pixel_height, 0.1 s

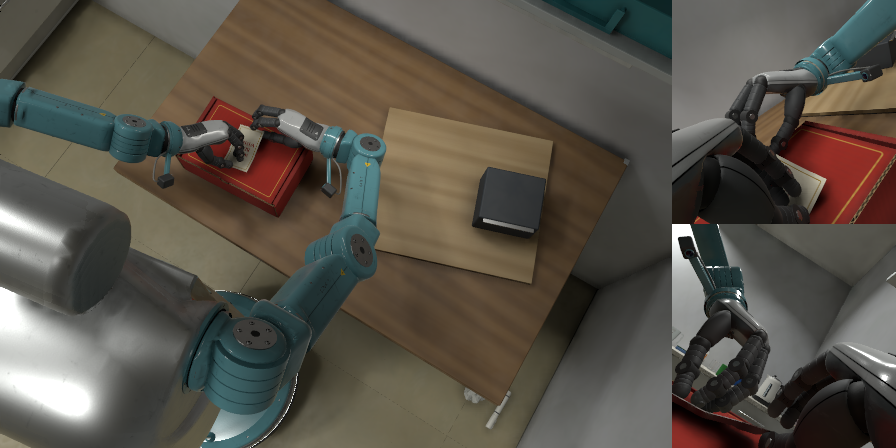R -154 1219 543, -78 58 24, -49 -80 35, 15, tips 15 32 124, 22 61 125, 4 62 125. L -211 1233 485, 34 93 -15, -77 19 -61, 9, tips 16 -34 124, 21 -58 126, 5 -59 125. Base. Camera 1328, 0 96 27, 100 0 0

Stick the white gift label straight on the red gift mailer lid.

R263127110500500500500t500500500i500500500m500500500 L231159089499500501501t498501501i500500500m499501500 B500500500
